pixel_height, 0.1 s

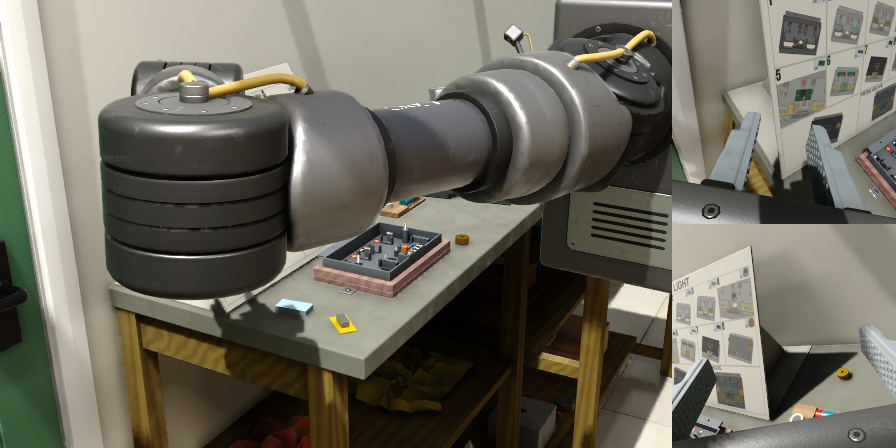R 162 302 1385, -99 10 1, 3 19 98, 110. L -178 288 914, -25 47 85, 95 -5 30, 36. Base. Camera 486, -1 35 94, 100 3 0

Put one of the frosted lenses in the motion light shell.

R439094184 L207201166481479493500 B500500500
